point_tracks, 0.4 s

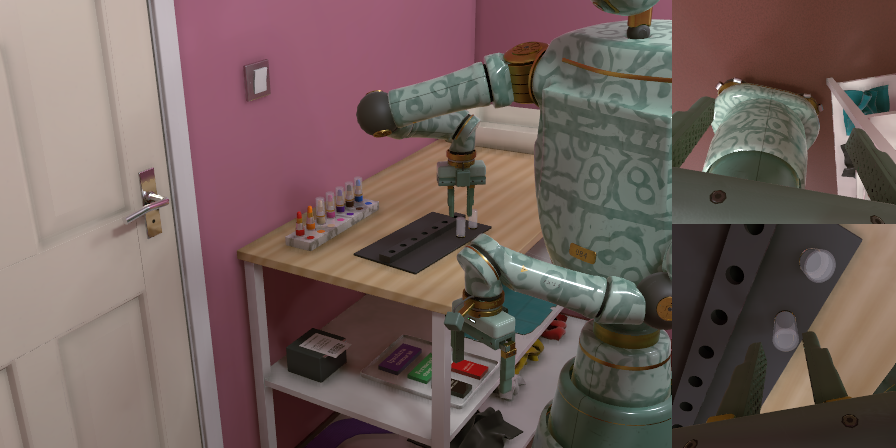R 300 -31 1967, 4 93 37, 100 -3 -3, 31. L 253 255 1424, 4 92 38, -55 -30 78, 110. Base. Camera 801, -4 -92 -38
0: (460.1, 162.6, 1.923)
1: (448.7, 210.4, 1.968)
2: (470.1, 209.7, 1.966)
10: (482.0, 307.9, 1.379)
11: (455.5, 353.0, 1.475)
12: (506.6, 385.6, 1.373)
base: (0.000, 0.000, 0.000)

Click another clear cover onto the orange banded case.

0: (460.3, 168.0, 1.929)
1: (449.0, 215.7, 1.974)
2: (470.3, 214.9, 1.973)
